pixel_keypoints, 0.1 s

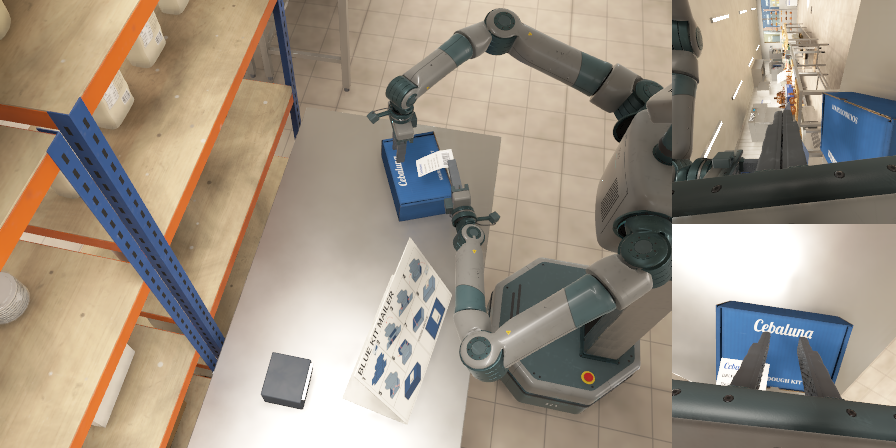R 190 -218 1802, 5 51 86, -17 -84 52, 40. L 343 -175 1753, -7 -85 53, 17 51 84, 0. Base. Camera 1626, -5 -51 -86

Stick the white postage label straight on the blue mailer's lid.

R563353500563403500559381500 L605448529595403527594397527 B500500500
